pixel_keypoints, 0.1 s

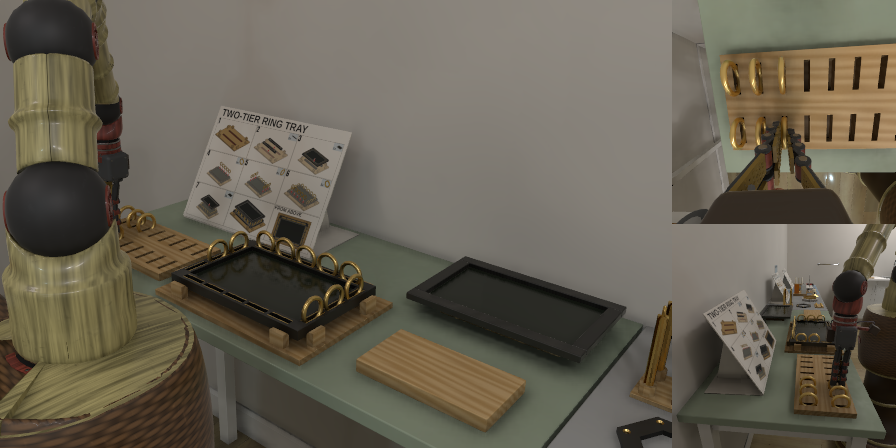R -509 3 1573, -5 91 41, 77 30 -57, 7. Base. Camera 635, 2 -93 -37

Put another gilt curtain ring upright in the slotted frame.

R272402491274476490279480493
